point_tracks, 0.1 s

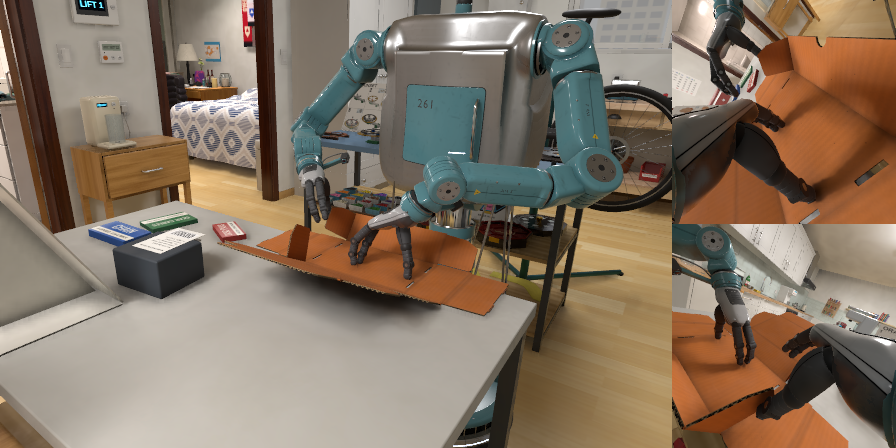R -21 -15 1041, 28 95 -14, -18 -9 -98, 89, tips 14 -6 124, 21 99 126, 4 98 125. L 91 84 951, -14 97 21, 81 23 -54, 96, tips 15 13 122, 20 -100 126, 4 -104 126. Base. Camera 415, 1 -94 -34
0: (310.8, 165.9, 1.059)
1: (330.3, 218.9, 1.095)
2: (320.3, 213.5, 0.988)
3: (0.014, -0.006, 0.124)
4: (0.021, 0.099, 0.126)
5: (0.004, 0.098, 0.125)
10: (389.7, 206.8, 0.926)
11: (405.4, 272.9, 0.920)
12: (356.3, 256.7, 0.983)
13: (0.015, 0.013, 0.122)
14: (0.020, -0.100, 0.126)
15: (0.004, -0.104, 0.126)
base: (0.000, 0.000, 0.000)

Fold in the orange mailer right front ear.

0: (322.4, 164.6, 1.029)
1: (336.6, 218.7, 1.078)
2: (325.7, 218.4, 0.973)
3: (0.016, -0.004, 0.125)
10: (390.2, 213.0, 0.930)
11: (404.9, 277.8, 0.926)
12: (360.2, 263.7, 0.984)
13: (0.018, 0.008, 0.123)
14: (0.020, -0.090, 0.127)
15: (0.005, -0.101, 0.127)
